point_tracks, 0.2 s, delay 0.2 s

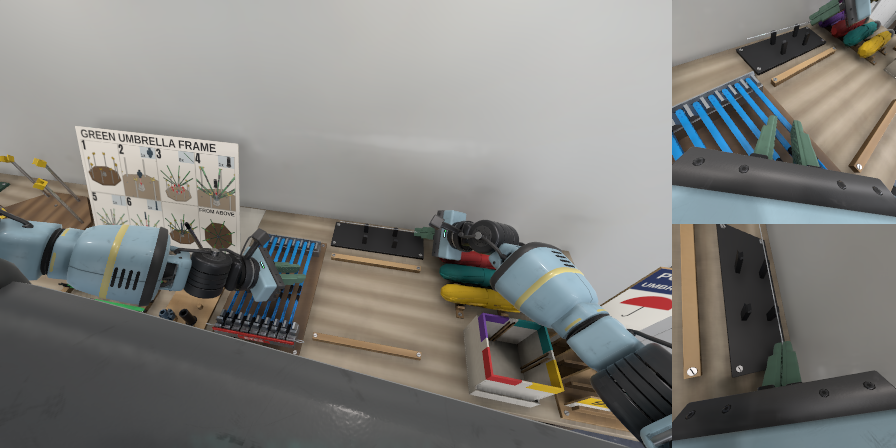R 224 23 767, -45 -3 89, 15 -99 4, 0. L -91 115 670, 67 13 73, 49 65 -58, 21. Base. Head 14 49. Camera 639, 0 -65 -76
0: (456.0, 234.6, 0.660)
1: (418.5, 235.3, 0.767)
2: (419.5, 227.8, 0.767)
10: (250.1, 272.1, 0.583)
11: (299.5, 279.2, 0.659)
12: (292.3, 266.0, 0.682)
base: (0.000, 0.000, 0.000)
head: (0.250, 0.861)

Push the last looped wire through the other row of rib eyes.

0: (457.2, 244.7, 0.607)
1: (416.8, 244.1, 0.714)
2: (417.9, 236.1, 0.715)
10: (250.2, 273.2, 0.586)
11: (299.1, 280.6, 0.662)
12: (291.9, 267.5, 0.685)
head: (0.249, 0.859)
